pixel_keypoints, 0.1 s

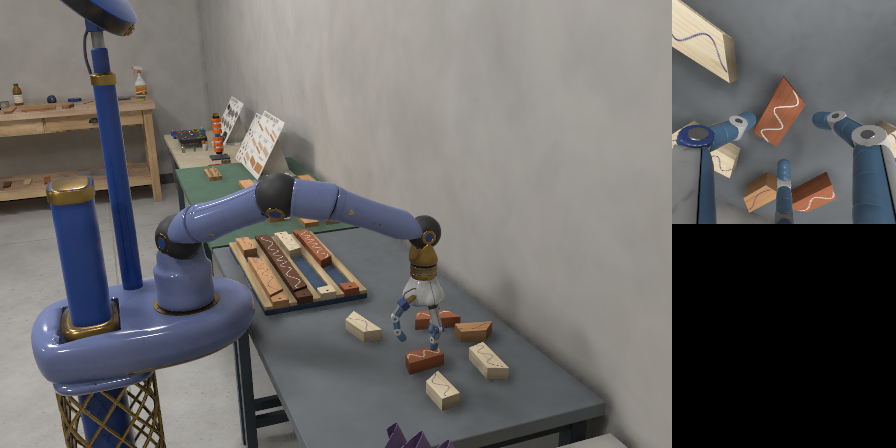R 199 256 1533, 3 95 32, -42 -27 86, 73, tips 0 -44 147, 38 22 146, -38 22 147. Base. Camera 807, -3 -95 -32

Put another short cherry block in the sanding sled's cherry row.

R587608507598693505575666508t500500500i501500501m500500500
